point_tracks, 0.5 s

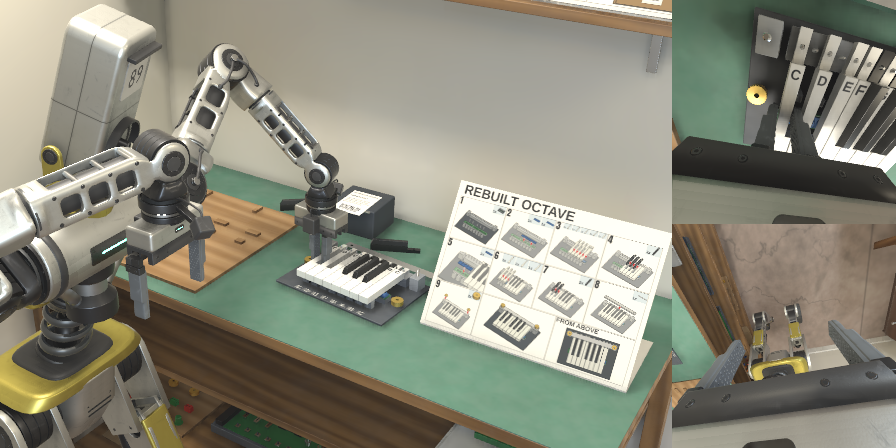R -237 95 1321, -2 89 46, -52 38 -77, 110. L -34 73 2021, -2 89 46, 79 29 -53, 18. Base. Camera 1033, 2 -89 -46
0: (164.0, 214.3, 1.266)
1: (198.1, 269.9, 1.371)
2: (138.7, 309.7, 1.271)
10: (320.2, 207.4, 1.966)
11: (326.4, 259.2, 2.011)
12: (312.8, 253.8, 2.031)
base: (0.000, 0.000, 0.000)

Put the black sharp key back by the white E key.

0: (164.0, 214.2, 1.266)
1: (198.0, 269.9, 1.371)
2: (138.6, 309.7, 1.271)
10: (324.3, 192.6, 1.956)
11: (330.0, 245.2, 2.000)
12: (316.9, 239.6, 2.021)
